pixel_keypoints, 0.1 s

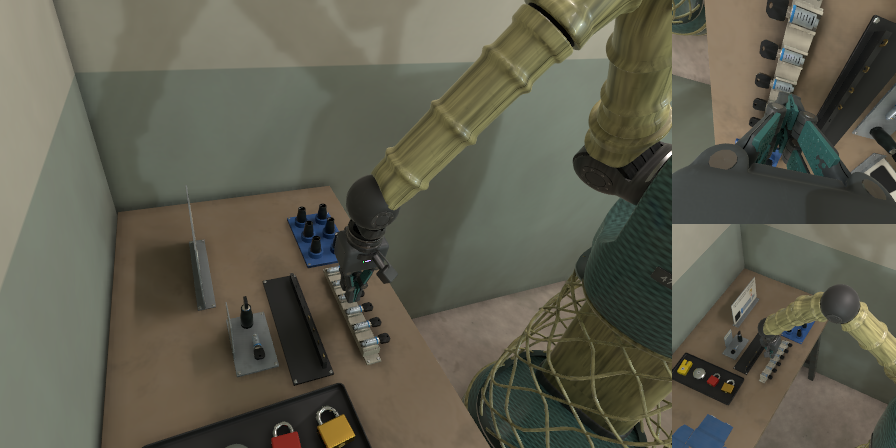R 29 126 815, -13 69 71, -94 15 -32, 0. Base. Camera 676, 9 -78 -61

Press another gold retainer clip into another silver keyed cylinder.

R524538504518595503509598504
